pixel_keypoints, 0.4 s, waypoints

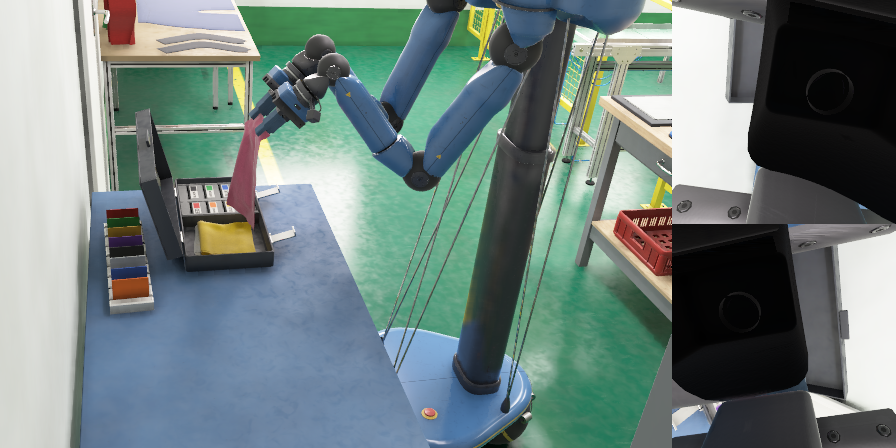R -197 -267 1950, -71 70 8, -63 -57 -52, 2. L -174 -218 1871, -76 60 24, 63 58 52, 2. Base. Camera 1102, 8 -86 -50

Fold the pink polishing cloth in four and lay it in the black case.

R453285501421340500417334502 L462312501427363500422357502 B500500500
